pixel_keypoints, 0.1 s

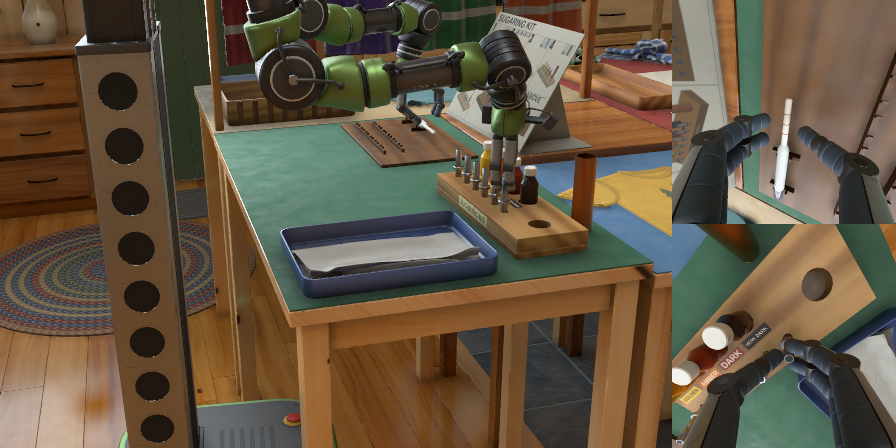R 299 -76 1538, 2 93 36, -37 34 -86, 4, tips 0 -10 145, 12 10 146, -12 12 146. L 218 -265 2108, 38 83 41, -90 44 -7, 30, tips 0 24 145, 12 -23 147, -12 -24 146. Base. Camera 1389, -3 -93 -36

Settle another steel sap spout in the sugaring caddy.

R671335500670429505665439495t500490500i500509500m500508500 L571269500578343500599328500t500500500i500500500m500500500 B500500500
